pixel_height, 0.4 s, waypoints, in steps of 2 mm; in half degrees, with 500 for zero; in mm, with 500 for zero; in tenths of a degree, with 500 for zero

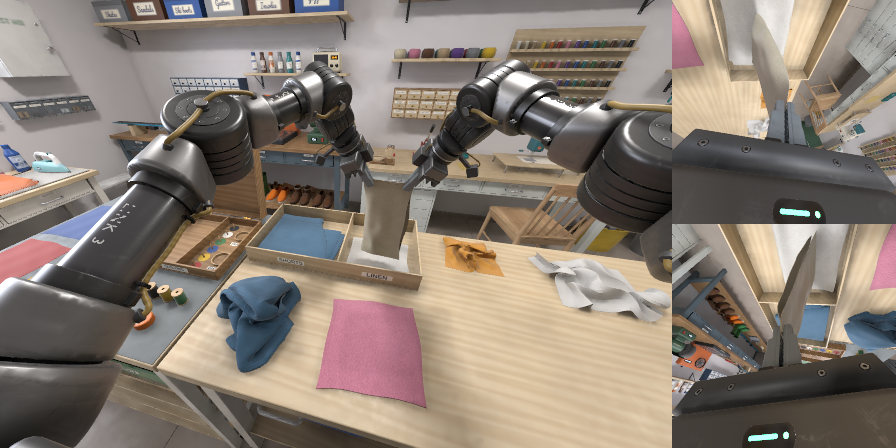R 203 267 576, -34 84 42, -21 37 -91, 2. L 97 267 602, 49 84 23, 21 -37 91, 2. Base. Camera 1452, 0 57 82, 100 0 0

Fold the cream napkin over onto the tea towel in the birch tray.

R408190590487500503498 L368186590487501504498 B500500500
